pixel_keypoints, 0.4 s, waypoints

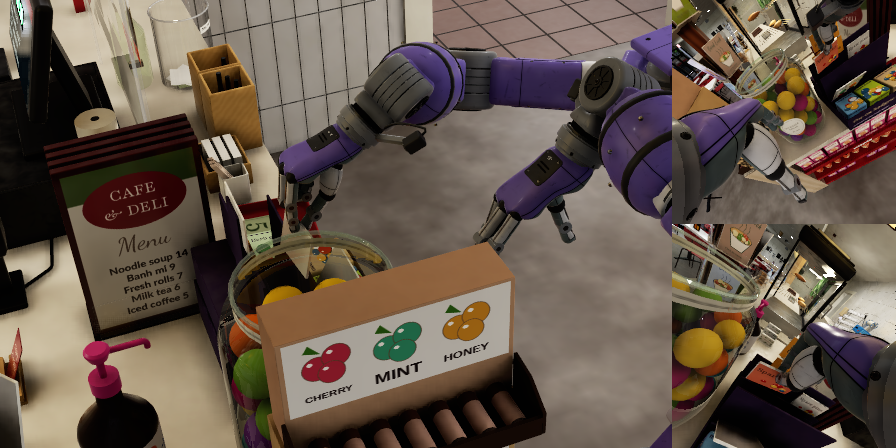R -47 -2 1430, -19 84 50, -92 2 -38, 0, tips 15 40 124, 17 54 126, 6 45 63, -10 42 57. L 231 28 1306, 7 80 59, 94 -25 22, 96, tips 15 12 123, 21 -106 124, 4 -106 125, -13 -107 122. Camera 1123, -7 -80 -59

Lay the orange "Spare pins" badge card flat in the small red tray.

R477373505469490505456491505t502510497i501488495m500500500r500500500 L690411500
